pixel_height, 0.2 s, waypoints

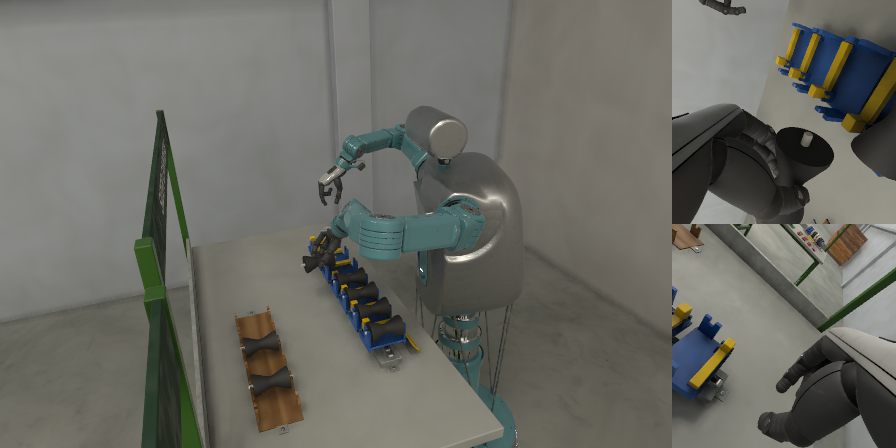R -54 657 1643, 0 100 0, -97 0 -24, 15, tips 15 26 124, 15 68 126, 6 43 74. L -85 687 1246, -47 87 -16, 31 -1 -95, 22, tips 16 -28 124, 21 -64 125, 4 -66 125. Base. Camera 849, -2 42 91, 100 5 0

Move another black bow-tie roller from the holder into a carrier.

R330201191500500500501t500499500i500500500m500500499 L323250161501500500485t500485496i499508497m500507498 B500500500
